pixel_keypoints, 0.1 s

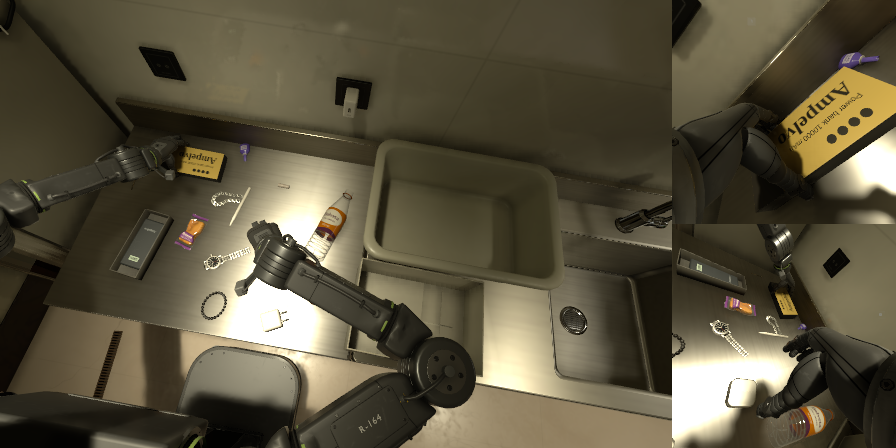R -160 60 719, -5 38 92, -51 -80 31, 77, tips 13 -6 104, 17 84 106, 4 84 105, -10 85 102, -23 84 88. L -463 -194 957, -1 21 98, -20 96 -21, 81, tips 13 10 103, 18 -90 104, 3 -84 105, -10 -84 102, -23 -88 86. Base. Camera 1666, 5 -38 -92

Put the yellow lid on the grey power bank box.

R418509500439568498418510501t500500500i500500500m500501500r500500500l500500500 L324374500341421502349383498t500481503i500512503m500501500r500502500l500498499 B500500500
